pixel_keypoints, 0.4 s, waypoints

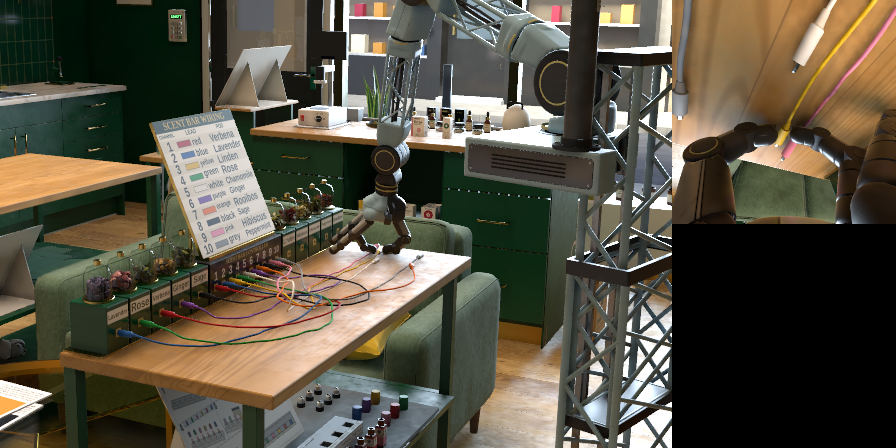R 116 77 2776, -9 91 41, -100 -8 -4, 14, tips 0 -20 157, 30 124 158, 0 17 159, -30 123 159. Base. Camera 1569, 2 -98 -22

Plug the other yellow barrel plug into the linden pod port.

R546482500546544499536542500t500503501i500501499m500497501r500502498 B500500500
